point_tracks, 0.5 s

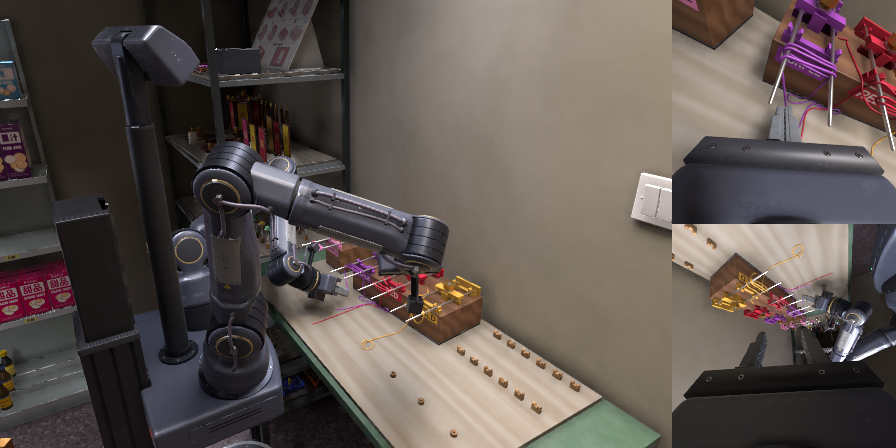R 130 92 943, -3 28 96, -100 5 -4, 50. L 21 193 1328, 68 34 64, 69 0 -73, 0. Base. Camera 1522, -2 -93 -37
0: (410.6, 256.2, 0.828)
1: (416.7, 268.1, 0.944)
2: (382.4, 269.8, 0.941)
10: (312.2, 279.9, 1.250)
11: (345.0, 291.6, 1.320)
12: (340.0, 290.8, 1.335)
base: (0.000, 0.000, 0.000)

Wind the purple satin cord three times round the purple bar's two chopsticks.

0: (410.8, 256.4, 0.827)
1: (416.8, 268.2, 0.944)
2: (382.5, 269.9, 0.941)
10: (337.8, 299.6, 1.156)
11: (371.6, 311.2, 1.226)
12: (366.0, 310.2, 1.241)
